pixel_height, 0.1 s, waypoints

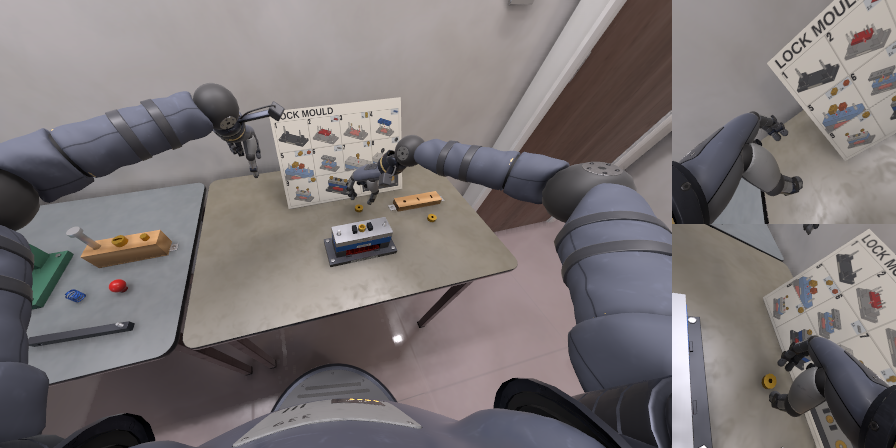R 82 501 519, 0 100 0, -86 0 51, 40, tips 15 19 124, 24 74 125, 6 74 126, -10 40 67, -21 39 60. L -222 371 520, 0 100 1, 24 1 -97, 67, tips 15 -6 124, 24 -88 125, 7 -88 125, -10 -40 66, -22 -39 60. Camera 564, 0 77 63, 100 0 0

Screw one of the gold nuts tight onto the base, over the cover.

R359204026500500500501t500500501i500500500m500500500r500500500l500500500 L254162193t500500500i500500500m500500500r500500500l500500500
